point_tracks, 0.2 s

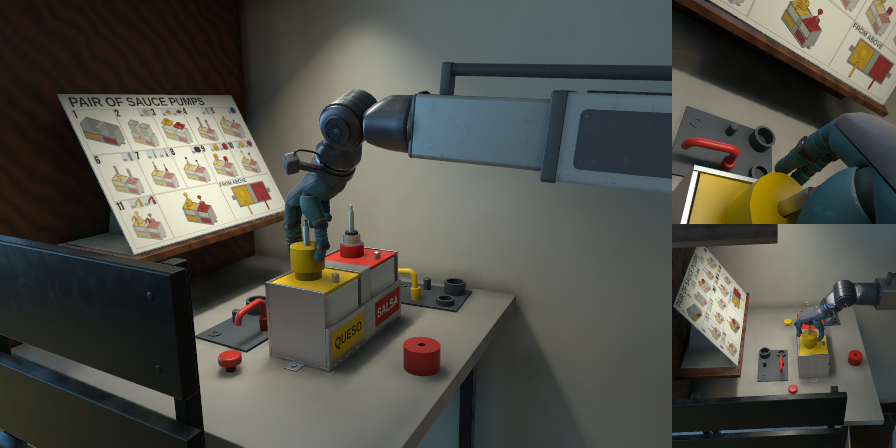R -47 39 828, 3 98 22, -54 -17 82, 61, tips 15 9 122, 24 86 123, 6 86 123, -9 31 78, -18 32 68. Base. Camera 388, -3 -98 -22
0: (302.4, 172.3, 0.802)
1: (318.9, 252.7, 0.795)
2: (293.8, 242.2, 0.862)
3: (0.015, 0.009, 0.122)
4: (0.024, 0.086, 0.123)
5: (0.006, 0.086, 0.123)
6: (-0.009, 0.031, 0.078)
7: (-0.018, 0.032, 0.068)
base: (0.000, 0.000, 0.000)

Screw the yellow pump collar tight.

0: (302.2, 172.1, 0.802)
1: (327.5, 249.8, 0.809)
2: (284.6, 244.4, 0.849)
3: (0.016, 0.009, 0.122)
7: (-0.018, 0.033, 0.070)
